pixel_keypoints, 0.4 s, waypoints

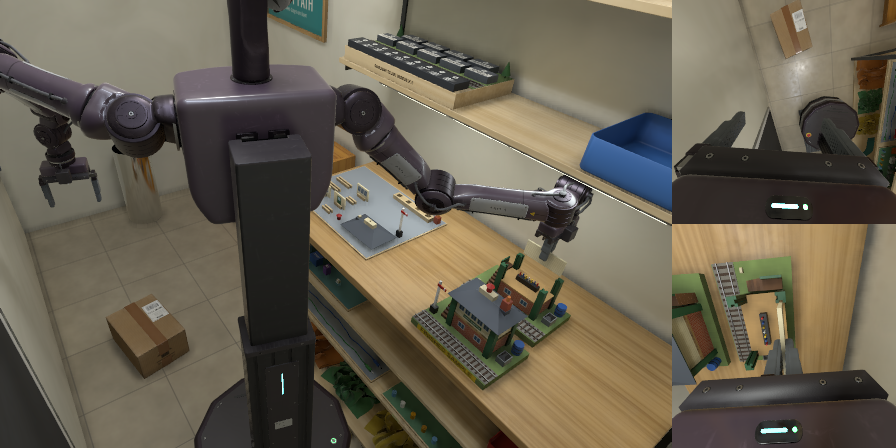R 562 83 1248, -5 81 59, 80 -32 50, 4. L -743 -70 1328, -5 81 59, 95 -14 28, 110. Base. Camera 941, 5 -80 -59

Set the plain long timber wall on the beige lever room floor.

R721493502704548504707544501 L228407500 B500500500
